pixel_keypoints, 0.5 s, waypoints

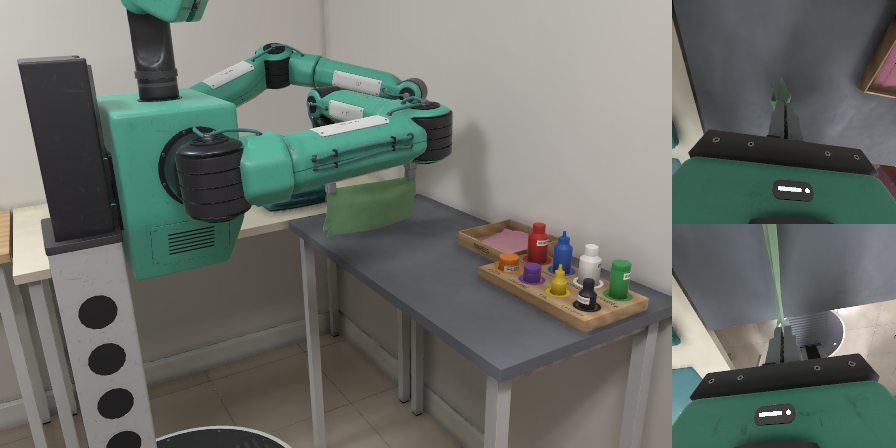R -13 -89 1468, 5 94 34, 46 28 -84, 2. L 193 -130 1560, 3 94 33, 46 28 -84, 2. Base. Camera 546, -5 -94 -33

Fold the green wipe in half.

R511415454512488453514490456 L595395457596466460592464456 B500500500
